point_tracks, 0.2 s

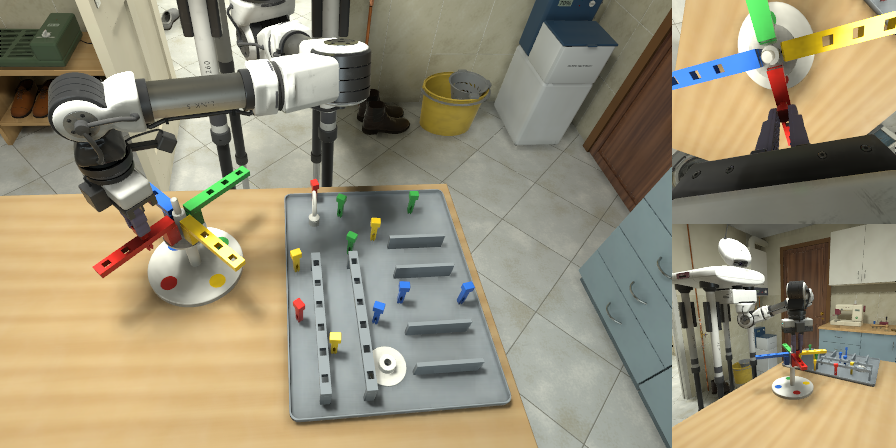R -320 0 697, -5 63 77, 77 52 -38, 14. Base. Camera 761, 5 -63 -78
0: (110.1, 169.0, 0.604)
1: (130.5, 217.7, 0.703)
2: (142.9, 228.6, 0.690)
base: (0.000, 0.000, 0.000)

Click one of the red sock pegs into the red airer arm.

0: (116.2, 181.1, 0.622)
1: (138.0, 228.7, 0.719)
2: (145.2, 235.1, 0.712)
